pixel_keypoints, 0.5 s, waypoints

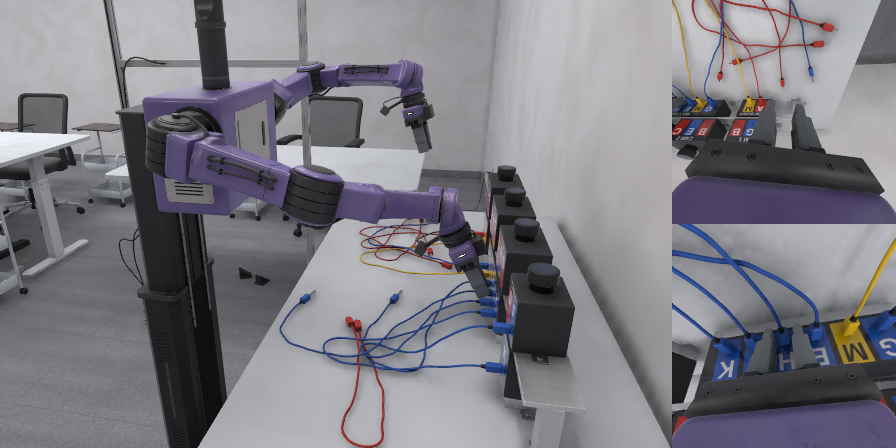R 321 140 1108, 47 85 23, 21 -36 91, 26. L 259 -224 1465, 28 93 23, 44 -33 83, 26. Base. Camera 1446, -1 -93 -37

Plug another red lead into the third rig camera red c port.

R609504494632581495632566495 L577324500589382500585387500 B500500500
